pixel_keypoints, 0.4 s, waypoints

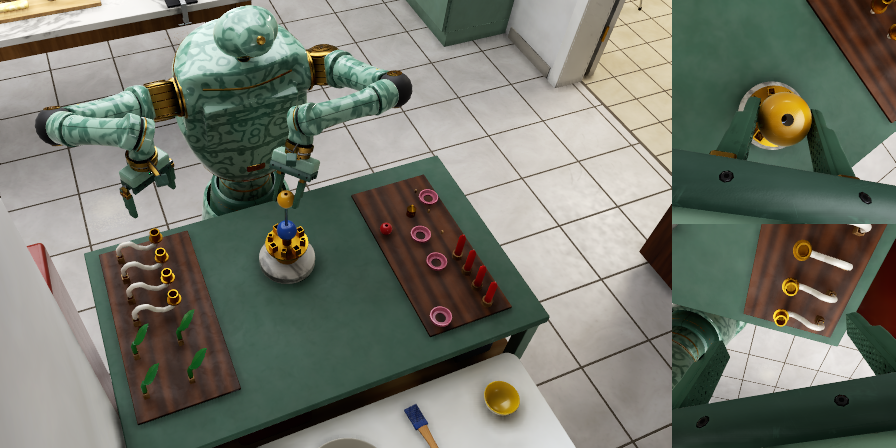R -440 -63 1576, -5 63 77, -61 60 -52, 110. L -124 -61 1643, -25 89 38, -90 -36 24, 44. Base. Camera 1509, 4 -63 -78

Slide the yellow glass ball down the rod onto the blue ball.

R308408500337437500296484500 L461400505441460504459471505 B500500500
